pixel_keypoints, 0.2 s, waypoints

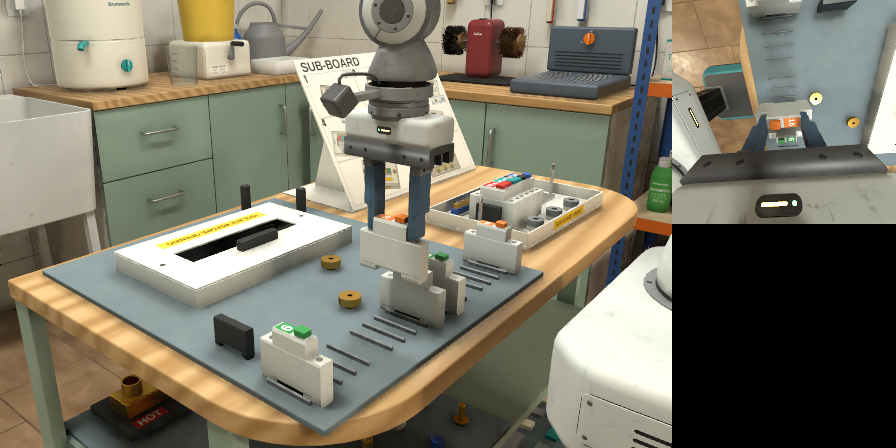R 66 -2 701, 1 94 34, -75 -21 62, 44. Base. Camera 373, -1 -94 -34

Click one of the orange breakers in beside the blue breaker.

R576294531592459534554447524 B500500500
